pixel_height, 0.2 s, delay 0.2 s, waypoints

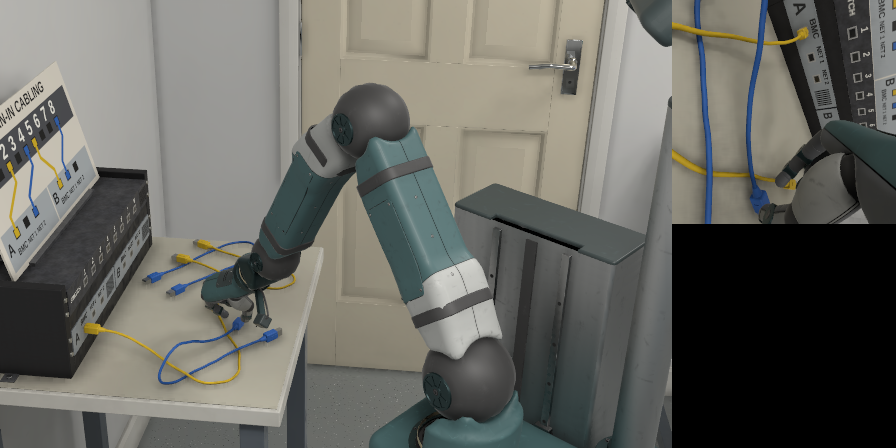R -163 914 1502, 15 85 51, -96 -1 30, 11, tips 15 28 124, 15 66 125, 6 44 74. Base. Camera 949, 1 44 90, 100 -1 0

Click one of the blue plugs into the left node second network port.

R235319016491510503499t500500500i500499500m500500500 B500500500
